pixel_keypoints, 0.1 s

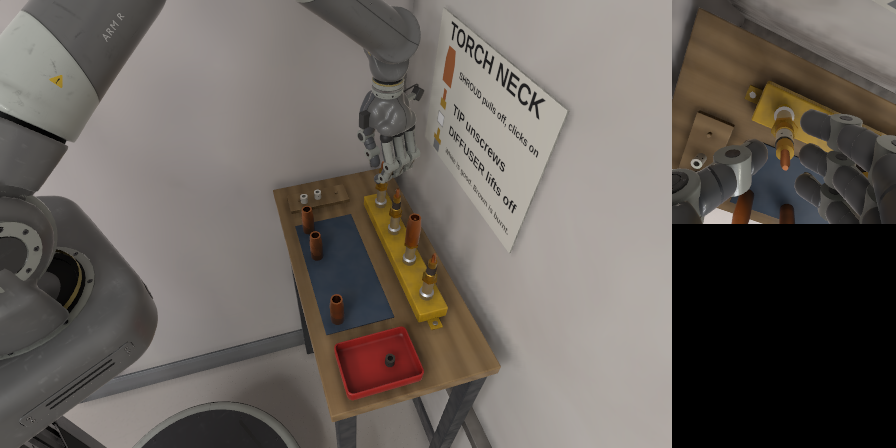R 103 -131 944, 3 69 72, 61 56 -56, 26, tips 0 -26 176, 30 22 178, 0 23 178, -30 21 178. Base. Camera 1611, -3 -69 -73

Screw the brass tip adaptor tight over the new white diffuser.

R548340499538407492554413508t500501500i500501500m500500500r500500500 B500500500
